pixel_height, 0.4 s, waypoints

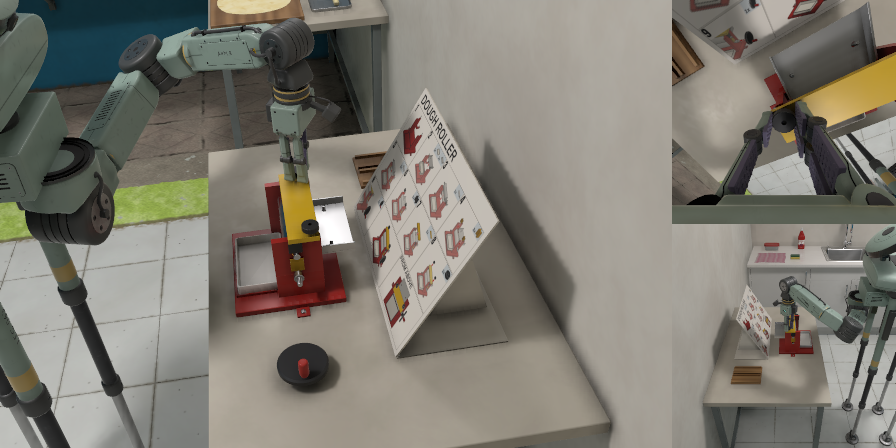R -107 718 1086, 0 100 1, -31 0 -95, 27. Base. Camera 889, -3 62 78, 100 5 0

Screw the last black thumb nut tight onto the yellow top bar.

R298166171500485500510 B500500500
